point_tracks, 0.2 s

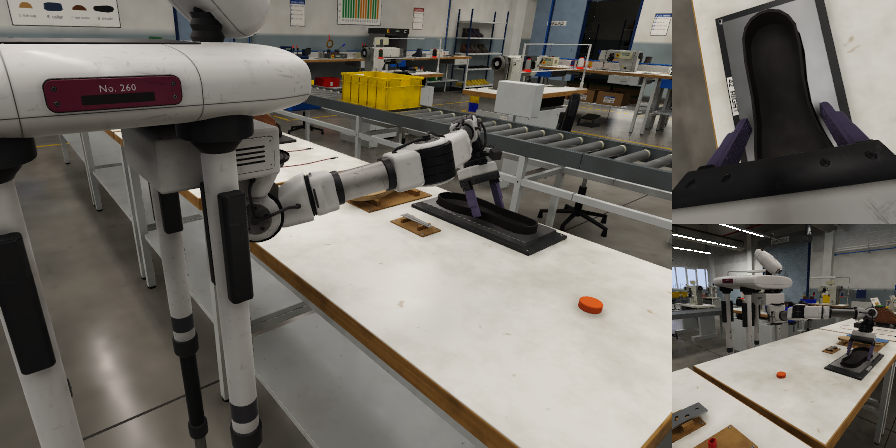R 409 -41 1211, 27 96 -1, -80 22 -55, 92. Base. Camera 1320, 2 -92 -39
0: (475.1, 165.0, 1.212)
1: (499.7, 203.8, 1.242)
2: (474.1, 212.2, 1.180)
base: (0.000, 0.000, 0.000)

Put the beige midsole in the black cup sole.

0: (475.2, 164.2, 1.211)
1: (499.8, 203.2, 1.241)
2: (474.2, 211.5, 1.179)
